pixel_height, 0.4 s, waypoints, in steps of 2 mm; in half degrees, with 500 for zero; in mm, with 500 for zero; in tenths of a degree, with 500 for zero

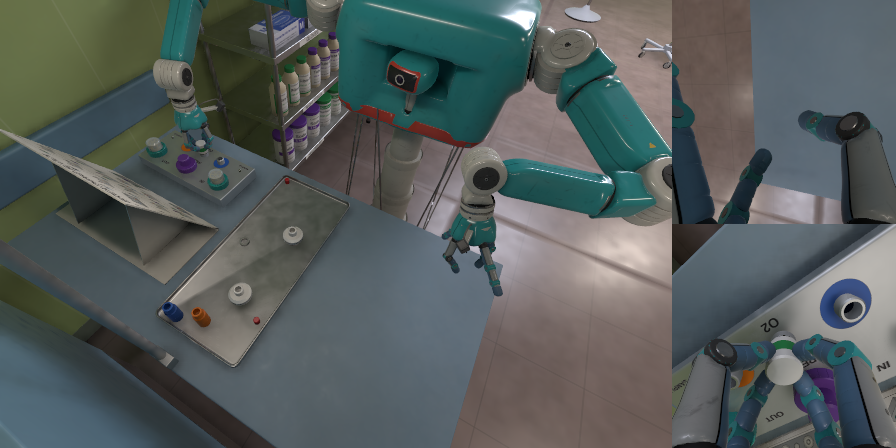R -386 647 764, 0 100 -1, -34 -1 -94, 22, tips 0 -18 122, 18 0 122, 0 17 122, -17 0 122. L 298 585 328, 12 92 -37, -97 4 -23, 36, tips 0 25 124, 96 0 108, 0 -24 123, -96 0 108. Base. Camera 1578, 3 81 59, 100 -3 0

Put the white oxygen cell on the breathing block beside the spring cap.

R200144464500592499485t500519489i472500482m500471481r529500481 L467264497500500500501i499500500m500499500 B500500500
